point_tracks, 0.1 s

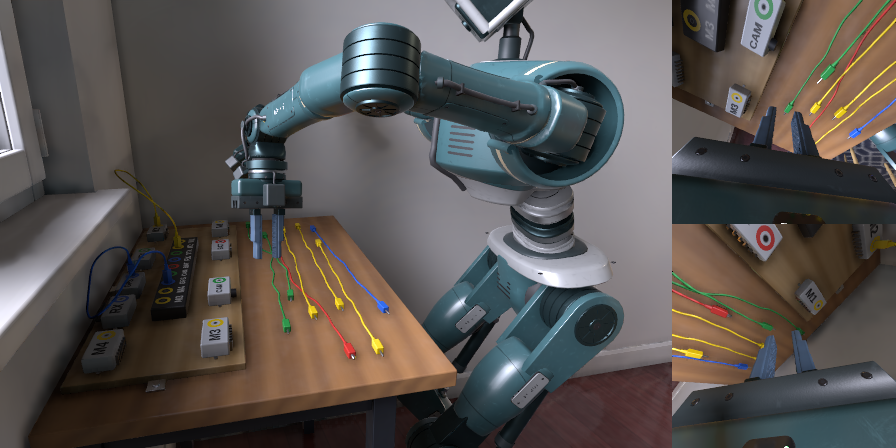R -204 -69 1099, -25 72 65, -89 -43 14, 23. L -117 46 764, -1 100 6, 88 -2 47, 23. Base. Camera 1155, 0 -95 -30
0: (258.5, 154.6, 1.021)
1: (259.1, 198.4, 1.096)
2: (244.0, 191.0, 1.102)
10: (266.2, 179.4, 0.757)
11: (278.2, 249.6, 0.774)
12: (254.2, 250.8, 0.754)
base: (0.000, 0.000, 0.000)

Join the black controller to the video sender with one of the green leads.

0: (262.0, 160.5, 1.030)
1: (264.1, 201.9, 1.110)
2: (247.9, 196.1, 1.111)
10: (269.2, 187.9, 0.761)
11: (283.3, 258.0, 0.768)
12: (258.8, 259.4, 0.751)
